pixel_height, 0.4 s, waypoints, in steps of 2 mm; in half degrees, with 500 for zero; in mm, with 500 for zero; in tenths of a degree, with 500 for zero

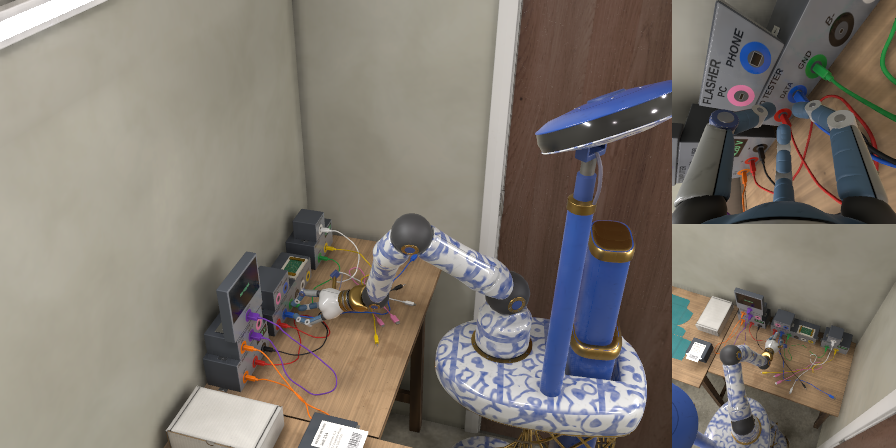R -163 1284 1562, -87 39 30, 37 92 -13, 24, tips 0 -19 147, 17 10 147, -18 10 147. Base. Camera 2189, -2 54 84, 100 4 0

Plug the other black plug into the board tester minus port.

R307297470480516493499t500500500i500500500m501499500 B500500499
